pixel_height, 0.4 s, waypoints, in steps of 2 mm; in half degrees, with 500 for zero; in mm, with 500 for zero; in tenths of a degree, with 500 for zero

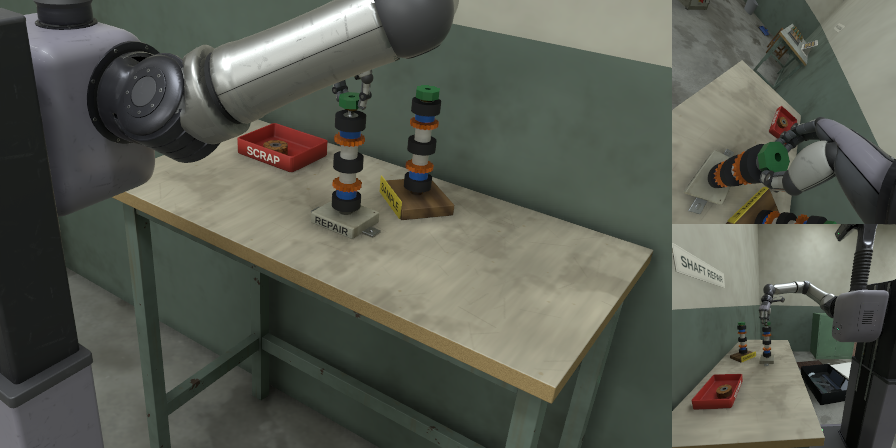R 42 370 1086, 0 100 0, -61 0 79, 34, tips 13 15 104, 20 61 106, 6 62 105, -8 36 47. Base. Camera 1396, 2 48 87, 100 -4 0

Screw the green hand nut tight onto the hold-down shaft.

R352101510500529500484t501512498i498494499m500494498r500500500 B500500500
